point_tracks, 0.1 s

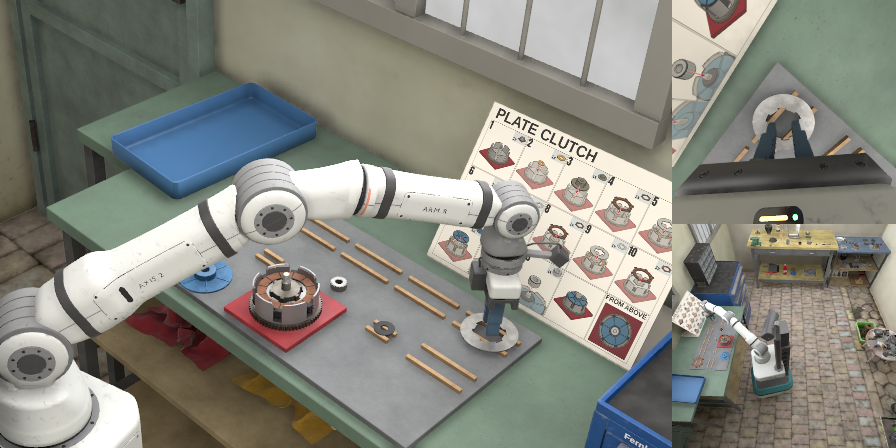R 253 159 1733, -5 81 59, 2 59 -81, 21. Base. Camera 1176, 5 -81 -59
0: (500.6, 262.9, 1.662)
1: (488.7, 312.6, 1.749)
2: (492.4, 329.5, 1.716)
base: (0.000, 0.000, 0.000)

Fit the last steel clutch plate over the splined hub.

0: (499.2, 268.1, 1.670)
1: (487.7, 317.2, 1.757)
2: (491.3, 334.1, 1.724)
